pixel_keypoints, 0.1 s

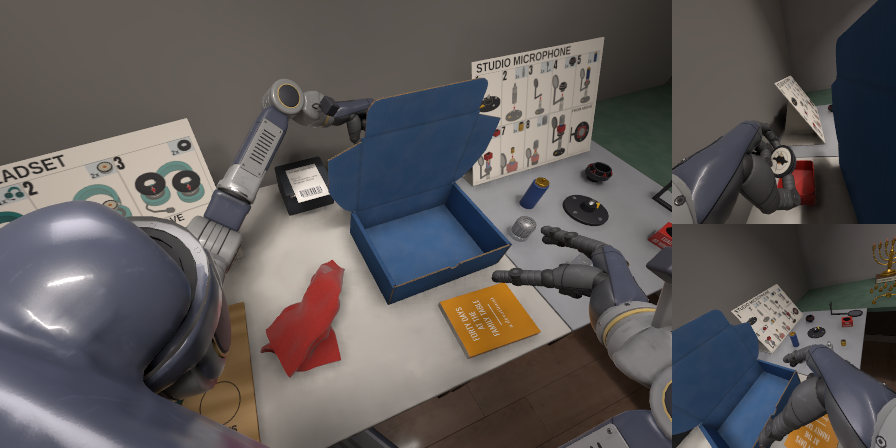R 267 43 426, -47 -15 87, 82 -45 37, 96, tips 15 -12 123, 23 104 125, 6 106 126, -10 40 66, -21 40 59. L 100 -189 696, 59 59 55, -64 76 -13, 20, tips 18 -23 106, 17 -72 107, 6 -45 63, -10 -43 56, -22 -42 51. Base. Camera 1341, 0 -63 -78

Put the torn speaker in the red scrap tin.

R805586500t500501500i500502499m500500500l499500500 L531321540553386549560375542t501490497i501509497m500500500r500500500l500500500 B500500500
